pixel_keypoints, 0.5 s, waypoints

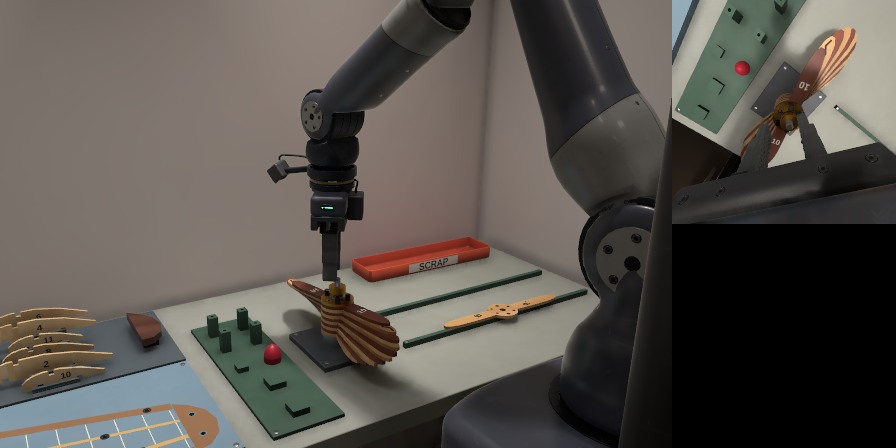R -7 63 935, -1 95 30, 10 -30 95, 35. Base. Camera 476, 0 -95 -30

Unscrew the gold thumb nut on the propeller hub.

R500454510497582510505562509 B500500500
